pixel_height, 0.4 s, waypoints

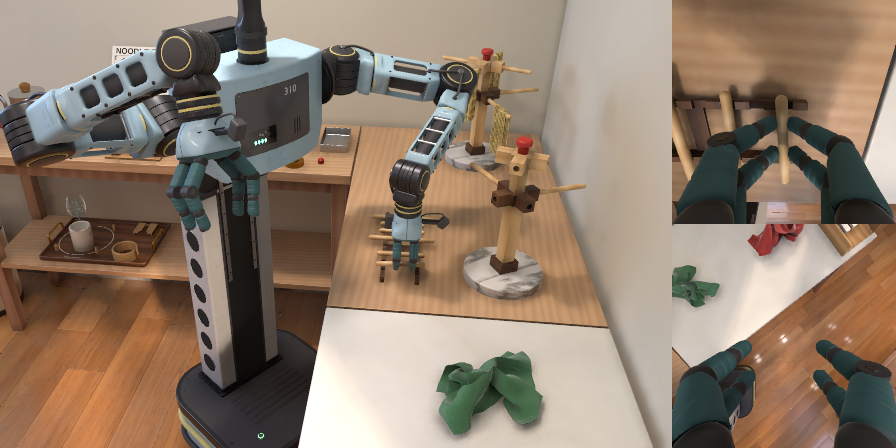R -160 466 775, 17 92 -35, -71 -14 -70, 66, tips 19 -41 131, 19 41 131, -19 41 131, -19 -41 131. L 159 854 1207, 0 100 0, -11 0 -99, 8, tips 18 10 131, 19 -14 131, -19 -12 131, -19 12 131. Base. Camera 897, 0 53 85, 100 0 0

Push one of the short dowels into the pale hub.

R220212431500500500501i500501500m500500500r500500500 L424198174501458501492t500495498i500508497m500507497r500494498 B500500500
